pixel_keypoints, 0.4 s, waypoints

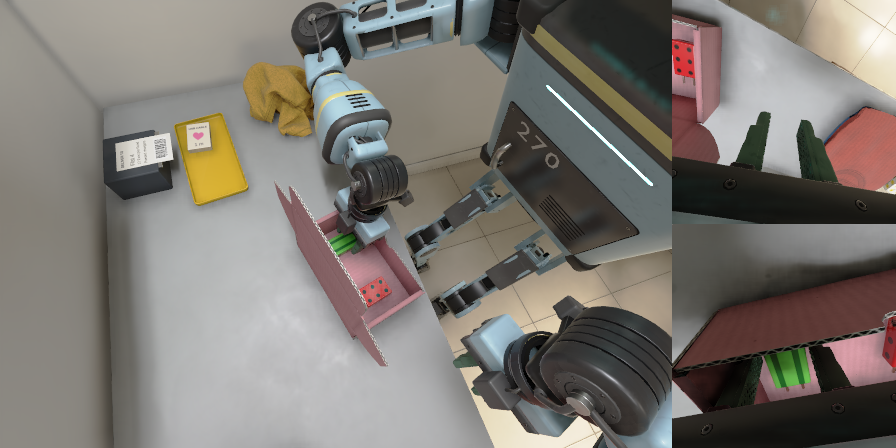R 29 31 674, -19 49 85, 53 78 -33, 47. L 188 207 429, -12 46 88, 52 78 -33, 29. Base. Camera 646, 5 -42 -91

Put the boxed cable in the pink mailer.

R535432372500473380519515373 L693717500 B500500500
